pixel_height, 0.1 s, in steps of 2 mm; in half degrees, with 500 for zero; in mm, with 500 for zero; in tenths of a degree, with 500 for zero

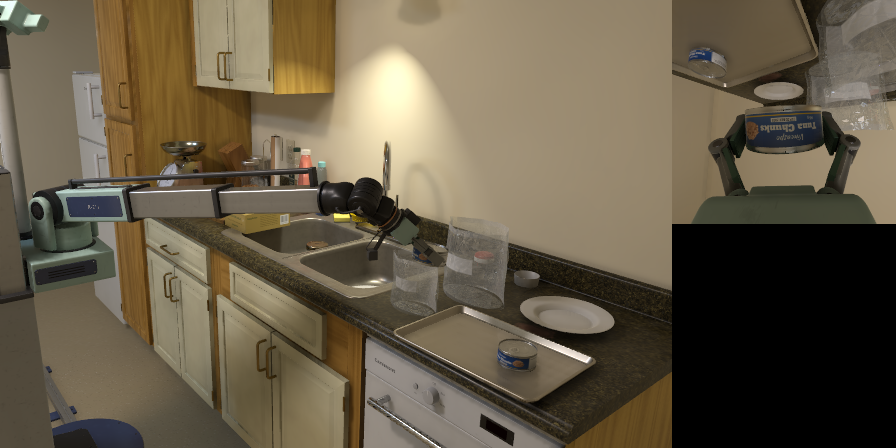R 239 460 1339, 73 66 16, -22 0 98, 83. Base. Camera 1568, 0 28 96, 100 -1 0

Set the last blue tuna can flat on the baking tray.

R446279531501518493490
